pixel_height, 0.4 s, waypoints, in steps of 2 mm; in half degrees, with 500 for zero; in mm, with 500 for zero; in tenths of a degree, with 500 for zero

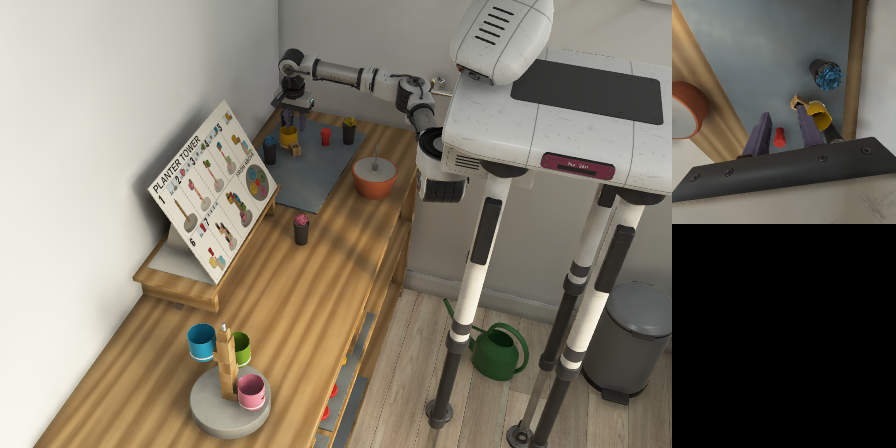R -79 1223 1865, 4 100 9, -94 1 35, 36. Base. Camera 2164, 2 66 75, 100 -4 0

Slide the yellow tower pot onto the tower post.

R295126435509485498500 B500500500
